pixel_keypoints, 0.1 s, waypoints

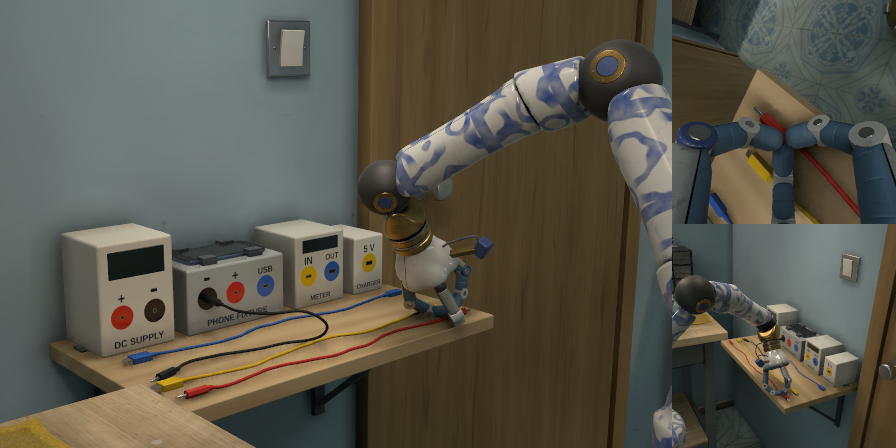R 173 134 1312, 43 73 53, -61 67 -42, 5, tips 0 -10 131, 10 4 133, -9 4 133. Base. Camera 398, 0 -98 -20

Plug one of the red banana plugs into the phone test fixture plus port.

R584546500618623499611638501t500501500i495498497m505498497 B500500500
